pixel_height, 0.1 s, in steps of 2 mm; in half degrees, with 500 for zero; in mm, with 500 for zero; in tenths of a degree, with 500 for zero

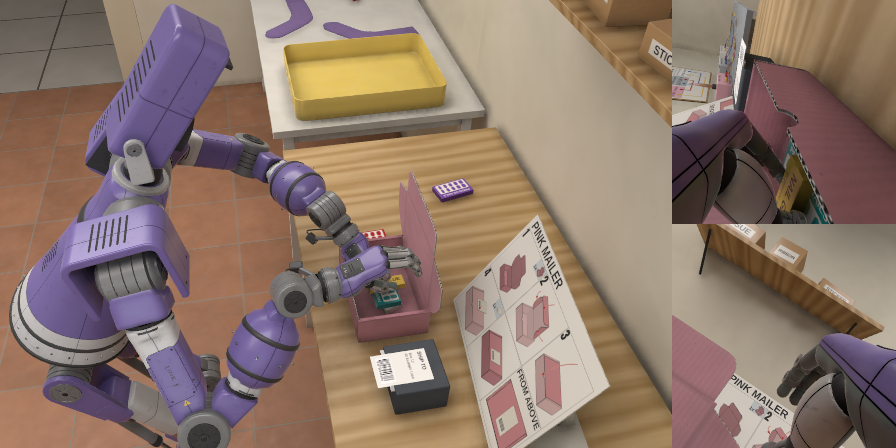R 111 913 852, 75 61 24, 58 -79 19, 46, tips 15 16 124, 21 78 126, 4 78 125, -12 78 122. L 96 1139 1032, 65 76 11, -16 0 99, 17, tips 15 -22 124, 16 -63 126, 6 -45 65, -10 -42 58. Base. Camera 1985, -1 68 74, 100 1 0

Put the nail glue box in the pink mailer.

R400273536500500500501t500500500i500500500r500500500 L383283423500500500498t501500500i500501500m500500500r500500500 B500500500
